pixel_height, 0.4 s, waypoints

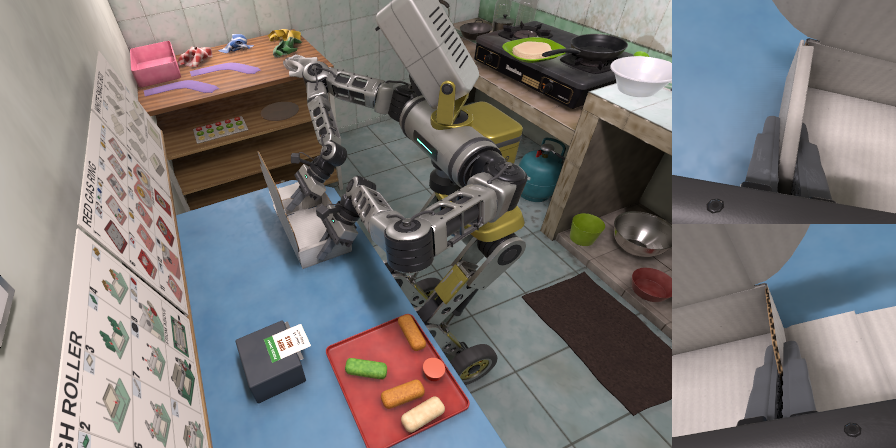R -210 799 950, -70 66 -27, -36 0 93, 2. L -112 800 748, -57 79 -23, -37 0 93, 9. Base. Camera 832, -6 68 73, 100 9 0

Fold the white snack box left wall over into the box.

R289206030500500501498 L319257013501501499499
